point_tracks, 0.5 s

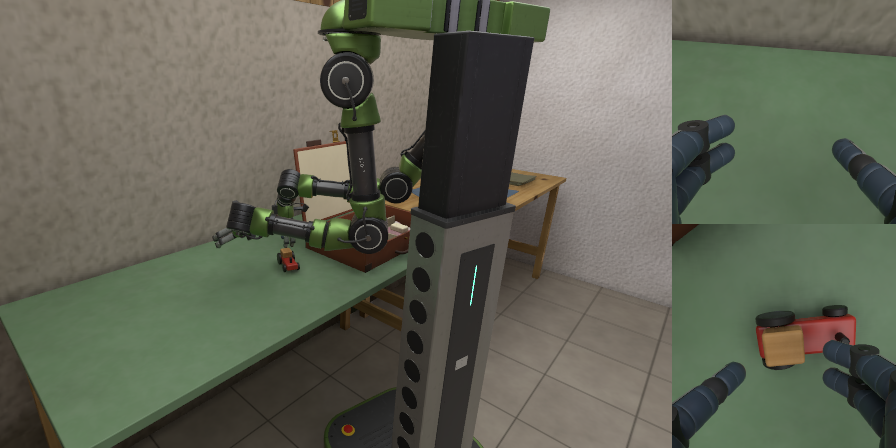R -182 55 1459, -2 94 35, 37 33 -87, 58, tips 0 -38 145, 12 37 147, -12 37 147. L -340 46 1301, -60 35 72, 69 -22 69, 74, tips 0 46 146, 12 -45 147, -12 -45 147. Base. Camera 665, 2 -94 -35
0: (283.9, 206.7, 1.417)
1: (282.1, 234.3, 1.493)
2: (287.8, 242.1, 1.425)
3: (0.000, -0.038, 0.145)
4: (0.012, 0.037, 0.147)
5: (-0.012, 0.037, 0.147)
10: (246.3, 224.6, 1.215)
11: (242.2, 233.9, 1.333)
12: (216.9, 241.0, 1.269)
13: (0.000, 0.046, 0.146)
14: (0.012, -0.045, 0.147)
15: (-0.012, -0.045, 0.147)
base: (0.000, 0.000, 0.000)

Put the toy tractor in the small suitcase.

0: (284.4, 217.0, 1.429)
1: (282.7, 244.1, 1.503)
2: (288.1, 251.8, 1.440)
3: (0.000, -0.036, 0.145)
4: (0.012, 0.035, 0.147)
5: (-0.012, 0.035, 0.147)
10: (246.3, 224.6, 1.215)
11: (242.2, 233.9, 1.333)
12: (216.9, 241.1, 1.269)
14: (0.012, -0.045, 0.146)
